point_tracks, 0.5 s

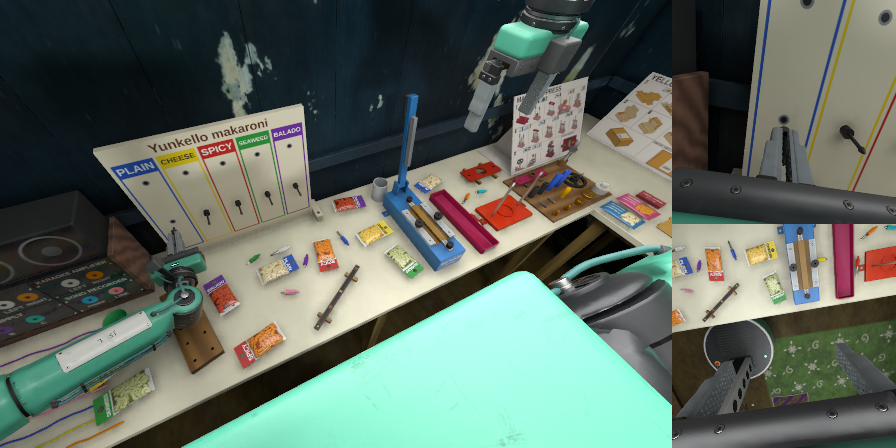R 265 -177 440, -1 63 77, 90 -33 28, 110. L -421 35 718, -43 -70 56, 90 -33 28, 5. Base. Camera 746, 1 -63 -78
0: (545.5, 23.1, 0.347)
1: (469.6, 122.1, 0.422)
2: (528.8, 104.1, 0.458)
10: (179.0, 273.5, 0.651)
11: (179.0, 234.8, 0.722)
12: (168.7, 238.1, 0.715)
base: (0.000, 0.000, 0.000)

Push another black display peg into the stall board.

0: (545.1, 23.2, 0.347)
1: (469.4, 122.2, 0.422)
2: (528.6, 104.1, 0.459)
10: (177.8, 264.7, 0.665)
11: (177.0, 228.0, 0.735)
12: (168.8, 230.5, 0.729)
